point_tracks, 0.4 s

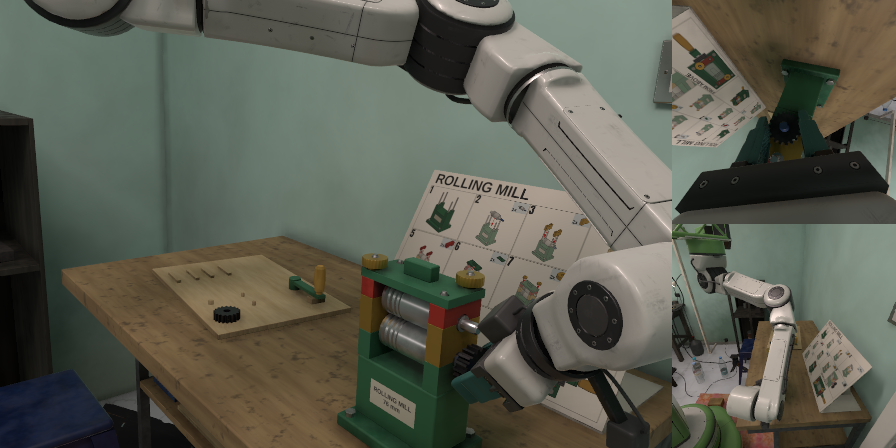R 149 150 568, -22 43 87, -70 56 -45, 41. Base. Camera 393, 4 -97 -23
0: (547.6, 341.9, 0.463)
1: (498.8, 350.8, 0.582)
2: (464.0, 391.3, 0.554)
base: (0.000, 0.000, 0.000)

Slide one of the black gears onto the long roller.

0: (537.0, 337.3, 0.470)
1: (495.1, 342.6, 0.592)
2: (451.8, 392.2, 0.558)
